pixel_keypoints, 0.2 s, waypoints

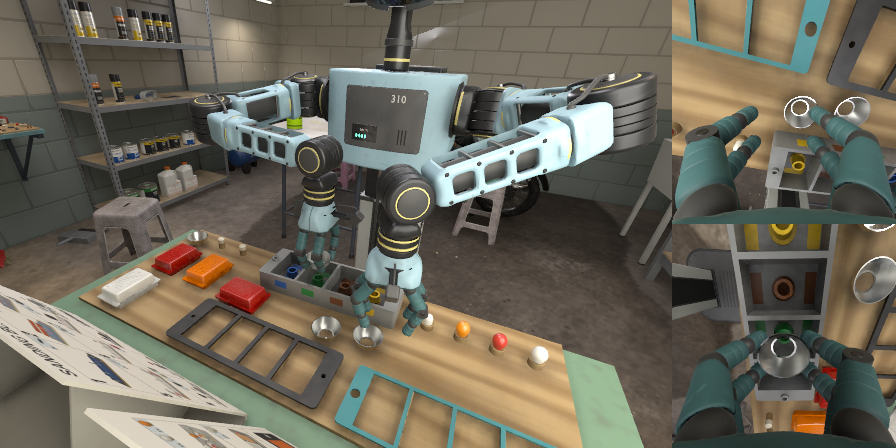R -37 73 668, -3 89 46, -38 42 -82, 34, tips 19 -25 131, 19 25 131, -19 24 131, -19 -25 131. L 85 154 527, -4 88 47, -98 -13 17, 53, tips 19 34 131, 19 -35 131, -19 -35 131, -19 35 131. Base. Camera 464, 4 -88 -47

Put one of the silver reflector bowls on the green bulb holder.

R479484517486552508477569516t500500499i500499500m500499500r500502500 L558546500526630501572641499t500500500i500500500m500500500r500500500 B500500500
